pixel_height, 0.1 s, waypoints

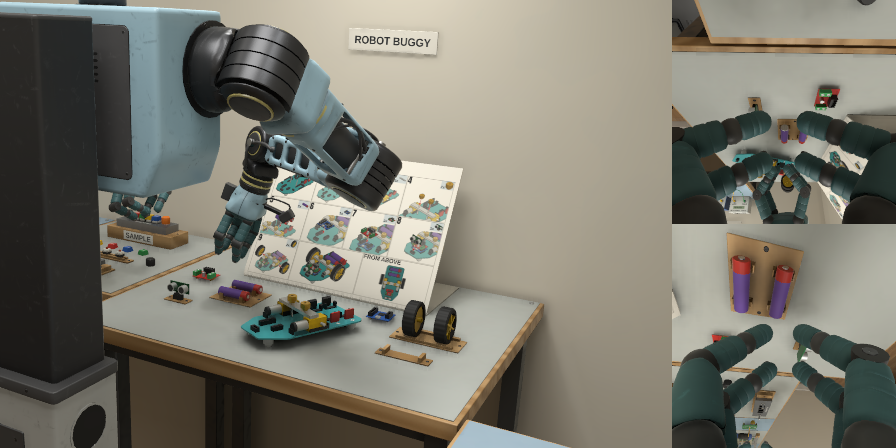R -184 432 1406, -32 94 7, -24 -1 -97, 15, tips 19 -16 129, 19 15 128, -19 15 128, -19 -14 128. L -364 402 1499, 36 91 -18, 45 0 89, 16, tips 19 16 109, 19 -16 109, -19 -16 109, -19 16 109. Base. Camera 534, 1 25 97, 100 -4 0

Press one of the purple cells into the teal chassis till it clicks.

R226266067505523509515t500493503i500509503m500509503r500490503 L148219132501501500501t500501500i500500500m500499500r500501500 B500500500
